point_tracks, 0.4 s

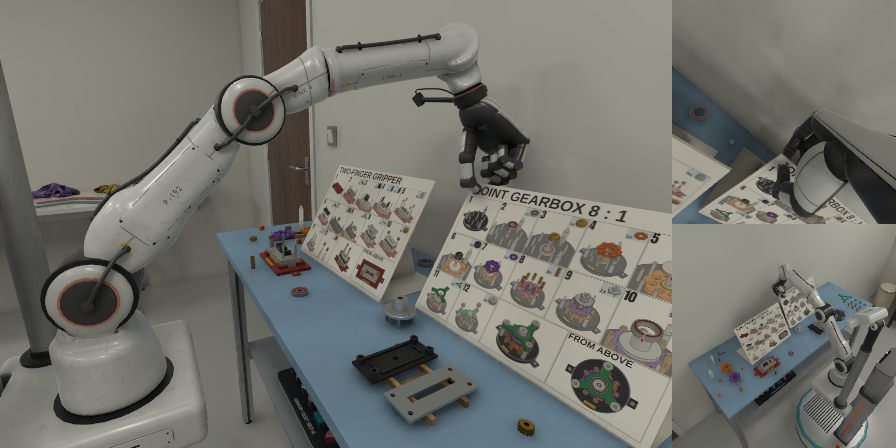R 308 -59 763, -11 99 -3, 88 11 46, 0, tips 25 54 154, 27 75 156, 9 62 95, -14 57 85, -30 57 77. Base. Camera 387, -1 -96 -26
0: (485.4, 139.5, 0.766)
1: (476.6, 194.6, 0.759)
2: (483.2, 196.0, 0.768)
3: (0.025, 0.054, 0.154)
4: (0.027, 0.075, 0.156)
5: (0.009, 0.062, 0.095)
6: (-0.014, 0.057, 0.085)
7: (-0.030, 0.057, 0.077)
base: (0.000, 0.000, 0.000)

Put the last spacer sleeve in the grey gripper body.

0: (489.2, 139.6, 0.759)
1: (480.5, 195.3, 0.752)
2: (487.0, 196.6, 0.761)
3: (0.026, 0.064, 0.150)
4: (0.029, 0.066, 0.151)
5: (0.009, 0.063, 0.090)
6: (-0.014, 0.059, 0.080)
7: (-0.030, 0.058, 0.073)
